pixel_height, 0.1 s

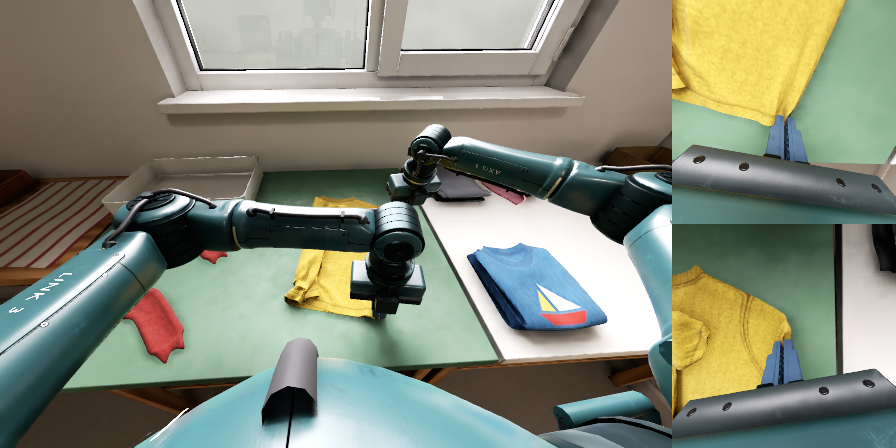R 180 390 470, -3 98 21, 99 -1 17, 3. L 83 411 200, 3 100 -1, 99 -3 -11, 3. Base. Head -8 43. Camera 434, 0 68 73, 100 0 0

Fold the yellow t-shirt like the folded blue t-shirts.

R396205059503502495501 L376308030499500494501 B500500500
